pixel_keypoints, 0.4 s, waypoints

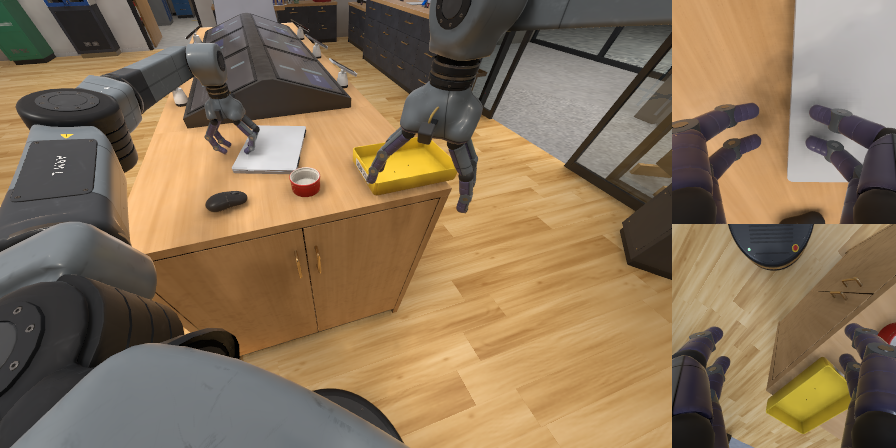R 160 -79 478, 0 67 74, -88 -35 32, 151, tips 22 -87 176, 22 87 176, -22 87 176, -22 -87 176. L -343 -263 863, 1 67 74, 100 1 -3, 58, tips 22 38 165, 22 -39 165, -22 -39 165, -22 38 165. Camera 484, 0 -67 -74

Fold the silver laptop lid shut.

R598348504625459503540420503 L390332491411384493393384492t500489491i500512490m500512490r500488491
